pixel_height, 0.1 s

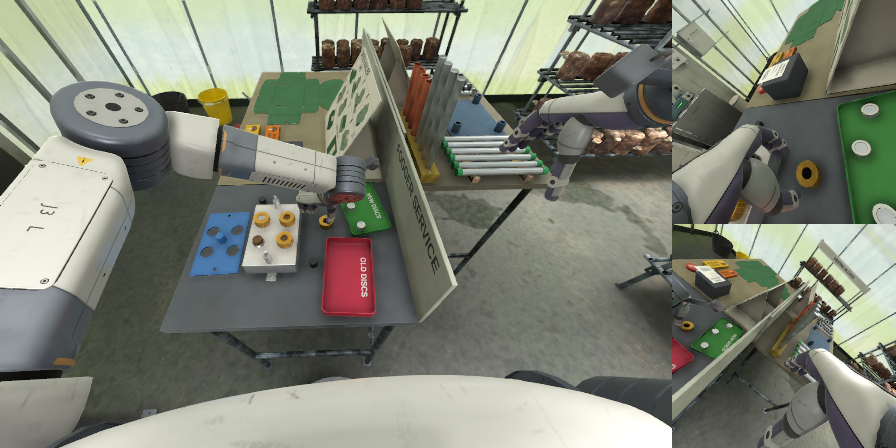R 307 245 306, 0 100 0, -10 0 99, 96, tips 15 -12 123, 21 106 124, 4 106 125, -13 107 122, -28 104 102. L -43 497 424, 0 100 0, 70 0 -71, 49, tips 15 -15 124, 24 -78 125, 6 -79 126, -10 -39 64, -21 -39 57. Base. Head -6 52. Camera 556, 0 79 61, 100 0 0

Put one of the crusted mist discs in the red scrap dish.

R528166311500500500500 L304211088500516500501t500500500i500500500m500499500r500500501l501500501 B500500500
